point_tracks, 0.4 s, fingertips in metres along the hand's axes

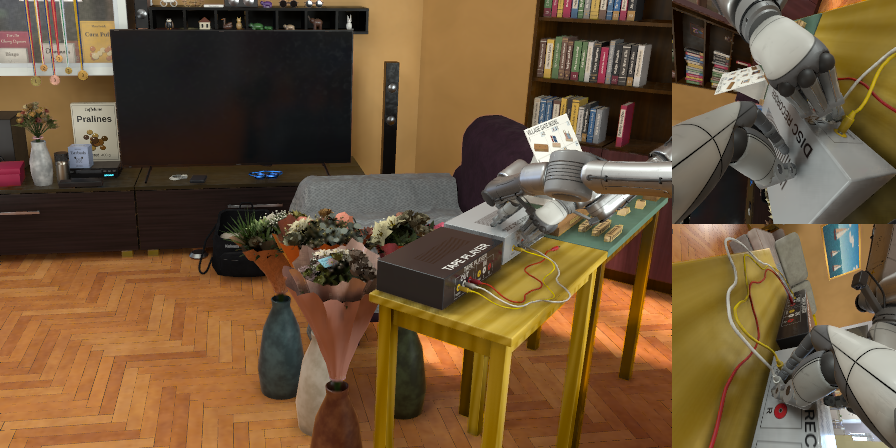R 549 59 2111, -52 67 53, -65 9 -76, 2, tips 16 38 135, 17 64 137, 7 49 68, -11 46 60. L 472 -7 2119, -44 64 63, -67 24 -71, 6, tips 16 -35 134, 16 -67 136, 6 -47 80, -11 -44 71. Base. Camera 795, 1 -94 -33
0: (552.1, 215.2, 2.048)
1: (525.7, 242.7, 2.119)
2: (522.3, 243.6, 2.102)
3 thumb: (0.016, 0.038, 0.135)
4 index: (0.017, 0.064, 0.137)
5 middle: (0.007, 0.049, 0.068)
6 ring: (-0.011, 0.046, 0.060)
10: (521.6, 193.2, 2.043)
11: (494.6, 221.7, 2.109)
12: (499.2, 219.5, 2.128)
13 thumb: (0.016, -0.035, 0.134)
14 index: (0.016, -0.067, 0.136)
15 middle: (0.006, -0.047, 0.080)
16 ring: (-0.011, -0.044, 0.071)
base: (0.000, 0.000, 0.000)

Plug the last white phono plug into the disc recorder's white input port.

0: (552.1, 215.5, 2.048)
1: (526.2, 242.8, 2.122)
2: (521.7, 243.9, 2.100)
3 thumb: (0.015, 0.032, 0.133)
4 index: (0.016, 0.069, 0.135)
5 middle: (0.007, 0.046, 0.073)
6 ring: (-0.011, 0.045, 0.067)
10: (521.6, 193.3, 2.043)
11: (494.7, 221.9, 2.109)
12: (499.3, 219.7, 2.128)
13 thumb: (0.016, -0.035, 0.133)
14 index: (0.016, -0.069, 0.136)
